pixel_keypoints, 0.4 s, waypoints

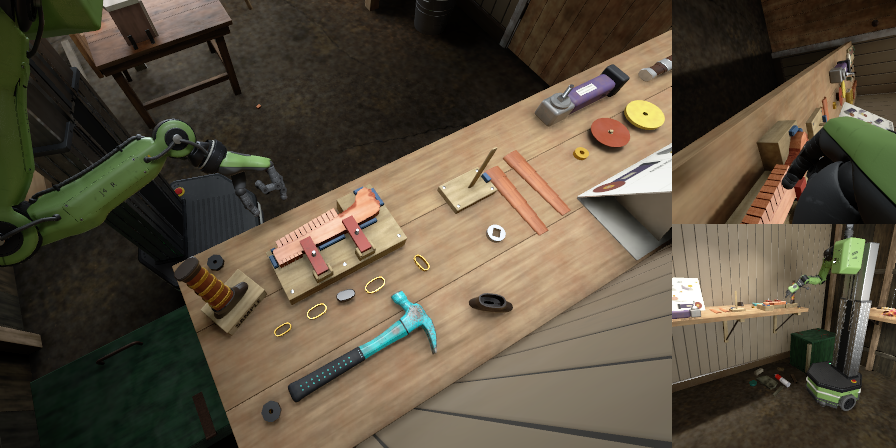R -143 -46 774, 36 83 43, 79 -51 33, 34, tips 15 13 125, 15 81 125, 6 43 74, -10 40 66. Base. Camera 1623, -1 -43 -90

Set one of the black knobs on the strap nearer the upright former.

R407390501421477499444456501t500500500i500500500m500500500r500500500 B500500472
